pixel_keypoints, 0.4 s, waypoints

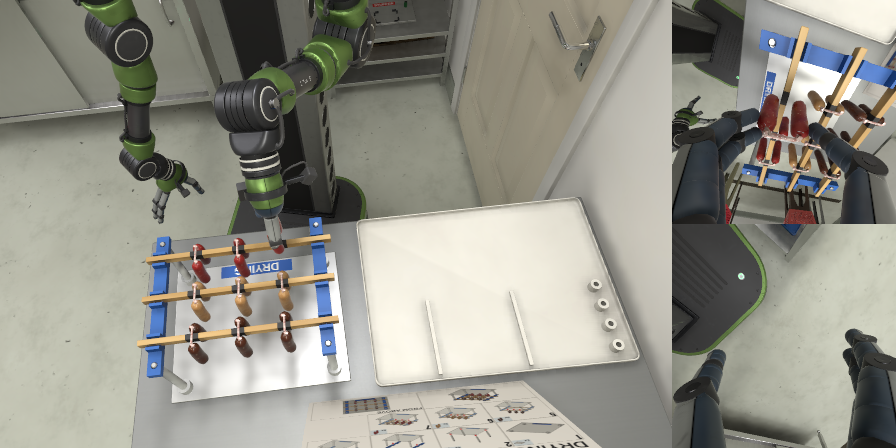R -458 -61 1491, -6 60 80, -70 55 -46, 126, tips 0 -75 146, 12 74 147, -12 74 147. L -116 2 894, -4 51 86, 27 84 -48, 51, tips 0 35 146, 12 -35 147, -12 -32 147. Base. Camera 1820, -6 -50 -87

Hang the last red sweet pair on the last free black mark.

R336427500t500500500i500500500m500500500 L437451525442530523434485519t500499500i500502500m500500500 B500500500
